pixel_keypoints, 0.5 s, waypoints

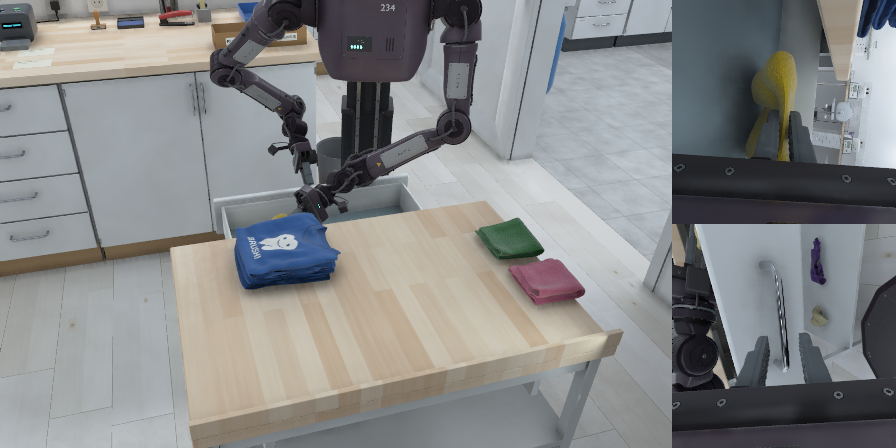R -83 -124 1928, 24 89 -40, -15 44 89, 30. L -138 9 1700, -73 62 -30, -35 -71 -61, 9. Base. Camera 1713, 2 -82 -56

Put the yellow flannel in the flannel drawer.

R464391500473433500472445500 L486462501456506510460512507 B500500500
